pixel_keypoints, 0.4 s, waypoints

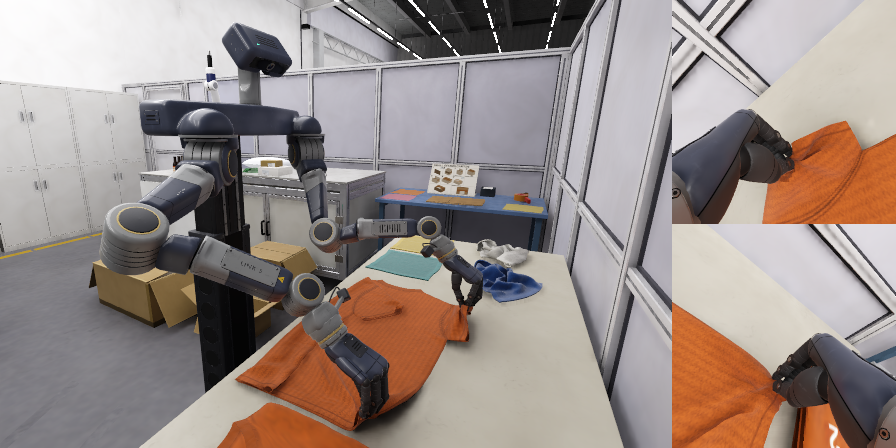R 67 331 664, 12 98 18, 86 0 -51, 0, tips 16 41 124, 22 52 126, 4 48 126, -13 47 122, -27 49 110. L 362 225 1000, 4 97 23, -85 -9 52, 0, tips 14 -39 125, 22 -51 126, 4 -50 125, -12 -47 122, -27 -49 109. Base. Camera 1346, 1 -97 -25

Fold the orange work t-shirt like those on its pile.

R528676500t504536479i497475488m501489494l500500500 L630558500t506461479i497525487m501509495r500500500l500500500
